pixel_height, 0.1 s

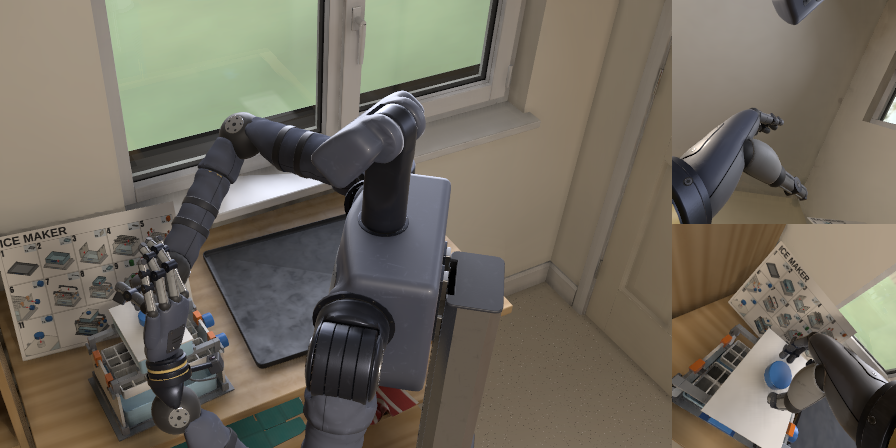R -359 1292 1243, 0 100 0, -62 0 78, 57, tips 15 11 125, 24 83 125, 6 83 125, -10 40 66, -21 39 59. L -265 844 906, -63 -47 62, -55 83 6, 96, tips 15 12 123, 21 -106 124, 4 -106 125, -13 -107 122, -28 -104 102. Base. Camera 1532, 2 64 77, 100 -3 0

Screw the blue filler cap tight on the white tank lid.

R148312240500451500501t500500500i500501500m500500500r499500500l500500500 L138266688 B500500500
